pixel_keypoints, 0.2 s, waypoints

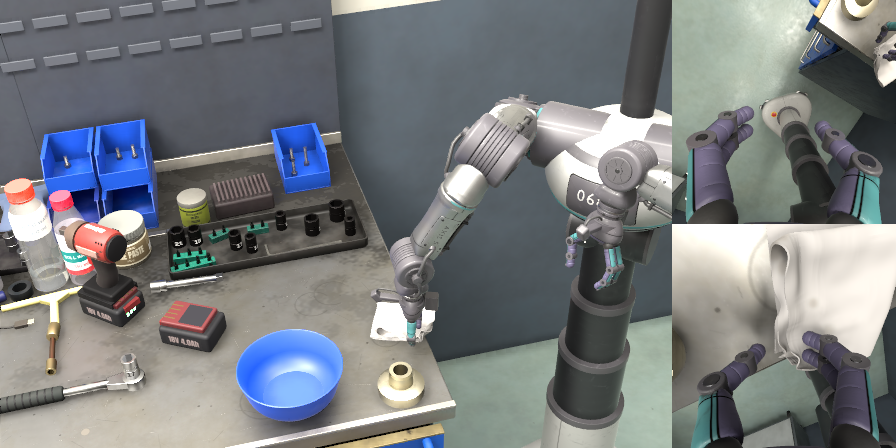R 133 186 1371, 8 73 68, 16 -68 71, 27, tips 0 -20 96, 8 19 97, -8 18 97. L 362 69 1150, -17 86 48, -59 -48 65, 45, tips 0 29 96, 8 -27 97, -8 -28 97. Camera 985, -7 -81 -58

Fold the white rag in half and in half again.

R575595505574679506577651503t500500500i500500500m500500500 L776462500729552501767589499t500500500i500500500m500500500
